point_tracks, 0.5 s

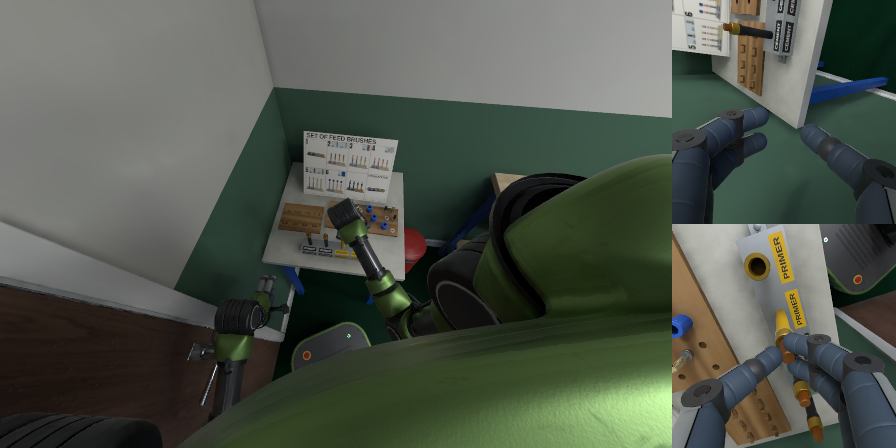R 32 39 860, -7 54 84, -34 78 -53, 1, tips 0 -10 146, 12 8 146, -12 10 148. L -207 201 728, 5 -31 95, -4 95 31, 26, tips 0 22 145, 12 -21 147, -12 -21 147. Base. Head -22 60. Camera 924, 0 -50 -86
0: (346.7, 215.2, 0.759)
1: (344.1, 230.8, 0.866)
2: (342.4, 235.3, 0.854)
3: (0.000, -0.010, 0.146)
4: (0.012, 0.008, 0.146)
5: (-0.012, 0.010, 0.148)
10: (257.5, 309.9, 0.614)
11: (271.6, 290.8, 0.736)
12: (270.9, 278.7, 0.721)
13: (0.000, 0.022, 0.145)
14: (0.012, -0.021, 0.147)
15: (-0.012, -0.021, 0.147)
base: (0.000, 0.000, 0.000)
head: (-0.392, 1.044)

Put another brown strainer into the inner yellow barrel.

0: (346.8, 217.1, 0.770)
1: (344.0, 232.6, 0.876)
2: (342.4, 236.7, 0.865)
3: (0.000, -0.007, 0.145)
5: (-0.012, 0.005, 0.146)
10: (257.4, 309.9, 0.614)
11: (271.6, 290.9, 0.736)
12: (270.9, 278.7, 0.721)
head: (-0.389, 1.042)
